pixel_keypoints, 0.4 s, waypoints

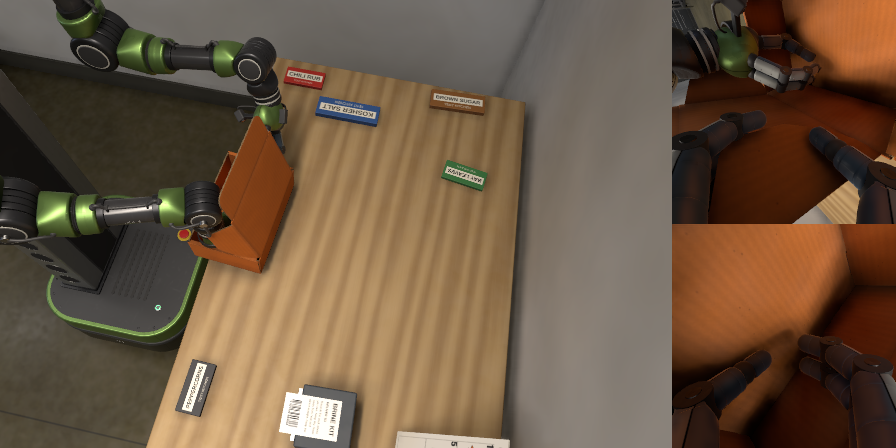R -205 13 1283, 47 0 89, 63 -71 -33, 24, tips 0 -20 144, 12 21 147, -12 21 147. L -157 -126 1210, -8 99 13, 40 -9 91, 44, tips 0 31 144, 12 -24 145, -12 -36 146. Base. Camera 1200, 2 -42 -91

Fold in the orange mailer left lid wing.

R380511509403526513421494505t500468503i500500500m500500500 L422329506427410501412408508t500496499i500499500m500511499 B500500500
